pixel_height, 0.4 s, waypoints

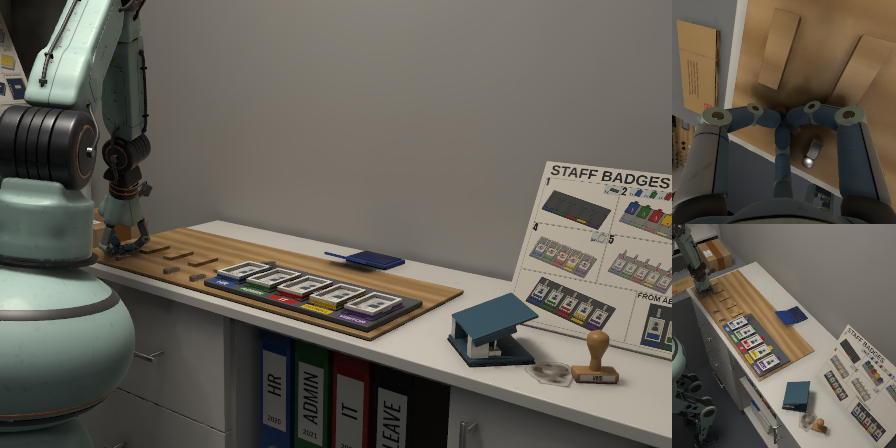R -463 463 1670, -19 93 33, 61 37 -70, 11, tips 0 -13 131, 13 5 133, -13 5 133. Base. Camera 477, 0 23 97, 100 -2 0

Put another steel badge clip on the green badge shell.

R118240036500499500489t500499501i495499497m505499497 B500500500
